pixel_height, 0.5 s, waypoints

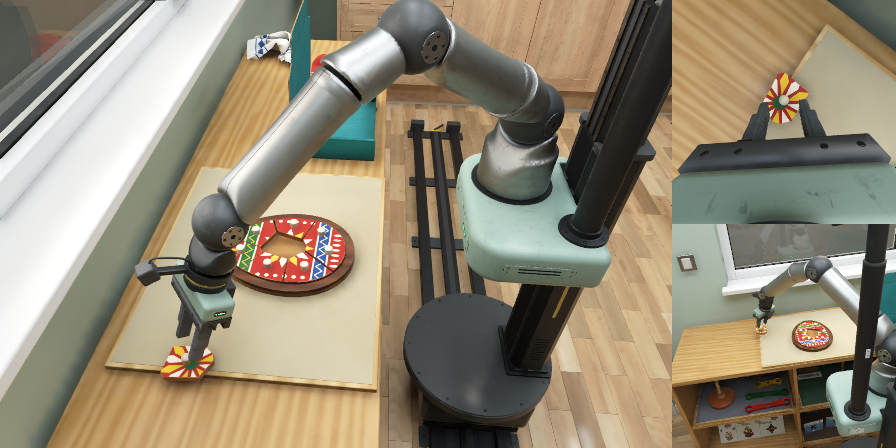R -224 672 472, -32 93 -21, -56 0 83, 40. Base. Camera 739, 0 67 74, 100 0 0

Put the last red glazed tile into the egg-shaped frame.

R185354040500501500500 B500500500
